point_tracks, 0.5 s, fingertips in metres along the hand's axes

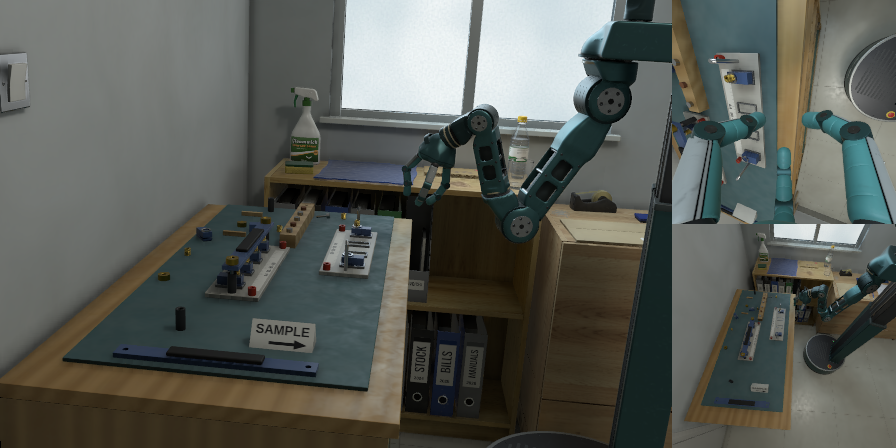R 206 -68 1784, -35 89 29, 76 45 -47, 50, tips 0 -33 153, 29 17 153, -29 17 153. Base. Camera 1409, 5 -96 -27
0: (437.6, 150.5, 1.749)
1: (407.0, 189.1, 1.800)
2: (430.2, 201.5, 1.768)
3 thumb: (0.000, -0.033, 0.153)
4 index: (0.029, 0.017, 0.153)
5 middle: (-0.029, 0.017, 0.153)
base: (0.000, 0.000, 0.000)

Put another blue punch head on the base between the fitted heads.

0: (436.5, 150.7, 1.752)
1: (406.0, 189.4, 1.803)
2: (429.4, 201.7, 1.770)
4 index: (0.030, 0.017, 0.152)
base: (0.040, 0.001, 0.053)
